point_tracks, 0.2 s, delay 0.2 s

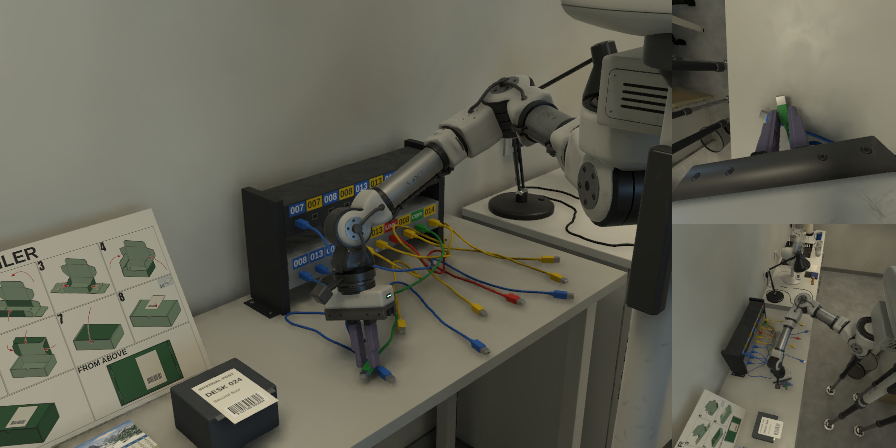R 53 226 1199, 15 98 9, -86 8 50, 13. Camera 1457, -3 -93 -38
0: (356.0, 288.1, 1.187)
1: (375.3, 358.4, 1.190)
2: (357.9, 358.2, 1.207)

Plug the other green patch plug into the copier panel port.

0: (365.8, 232.0, 1.186)
1: (380.6, 302.7, 1.193)
2: (369.8, 302.9, 1.203)
